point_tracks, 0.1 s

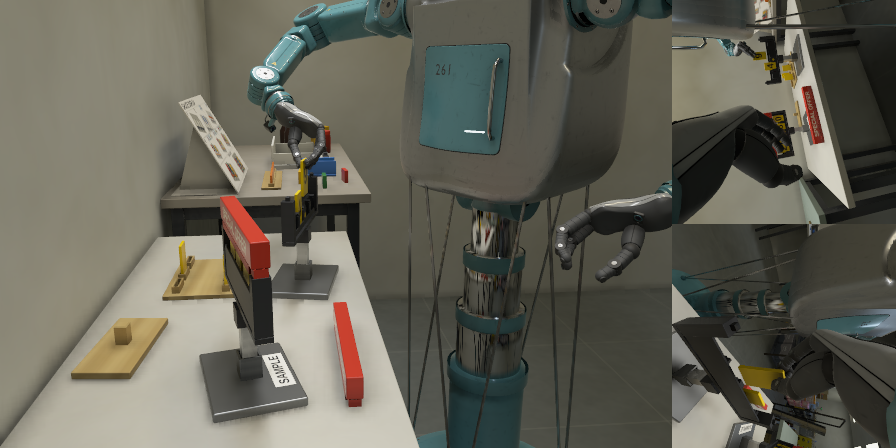R -66 -129 1250, -5 90 -44, 99 -2 -15, 1, tips 15 39 124, 21 55 125, 4 56 125. L 341 57 818, -63 70 -35, 71 33 -61, 33, tips 15 -23 124, 21 -71 125, 4 -71 125. Base. Camera 1216, -1 -97 -26
0: (307.0, 114.1, 1.303)
1: (298.2, 161.4, 1.252)
2: (308.3, 161.0, 1.248)
3: (0.015, 0.039, 0.124)
4: (0.021, 0.055, 0.125)
5: (0.004, 0.056, 0.125)
10: (624.9, 204.5, 0.860)
11: (604.0, 272.5, 0.802)
12: (566.0, 257.7, 0.834)
13: (0.015, -0.023, 0.124)
14: (0.021, -0.071, 0.125)
15: (0.004, -0.071, 0.125)
base: (0.000, 0.000, 0.000)

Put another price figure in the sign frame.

0: (305.3, 115.7, 1.303)
1: (297.3, 163.4, 1.253)
2: (306.7, 163.0, 1.250)
3: (0.016, 0.052, 0.120)
4: (0.020, 0.047, 0.123)
5: (0.004, 0.052, 0.124)
10: (624.8, 204.6, 0.860)
11: (604.0, 272.5, 0.801)
12: (565.8, 257.7, 0.834)
13: (0.016, -0.023, 0.124)
15: (0.004, -0.072, 0.125)
